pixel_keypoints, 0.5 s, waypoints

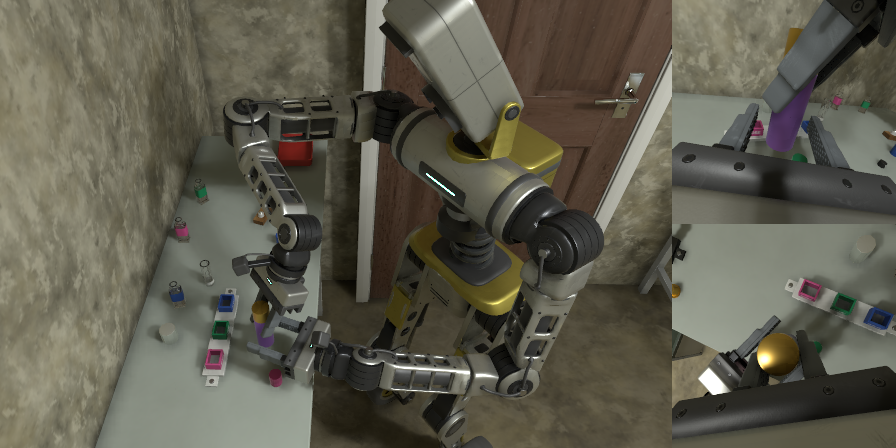R -138 185 995, -37 82 45, -57 -58 59, 31. L -142 210 1023, -93 -26 27, 37 -66 66, 60. Base. Camera 969, -1 -71 -71

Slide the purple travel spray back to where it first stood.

R446572500431658503420636497 L503700488453645488435695488 B500500500
